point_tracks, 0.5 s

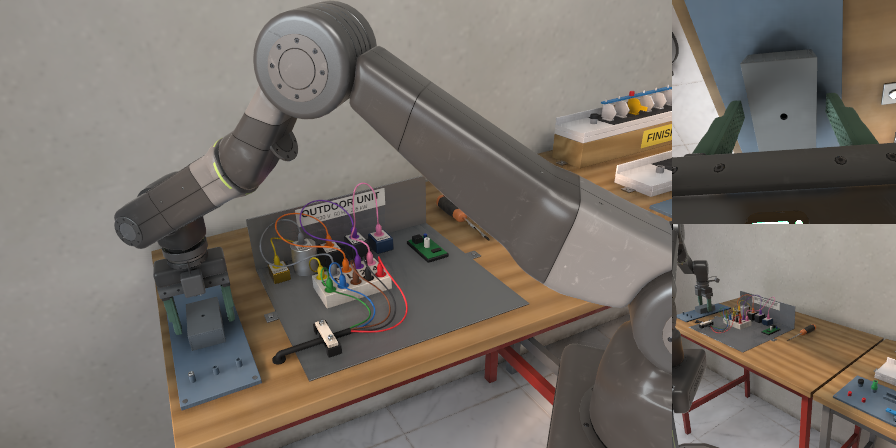R -226 163 874, 9 88 46, 95 -21 22, 78. Base. Camera 1333, -10 -88 -46
0: (187.5, 258.6, 0.820)
1: (173.9, 325.7, 0.864)
2: (231.8, 311.0, 0.885)
base: (0.000, 0.000, 0.000)

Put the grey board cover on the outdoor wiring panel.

0: (187.6, 258.3, 0.820)
1: (183.9, 322.9, 0.868)
2: (222.2, 313.3, 0.882)
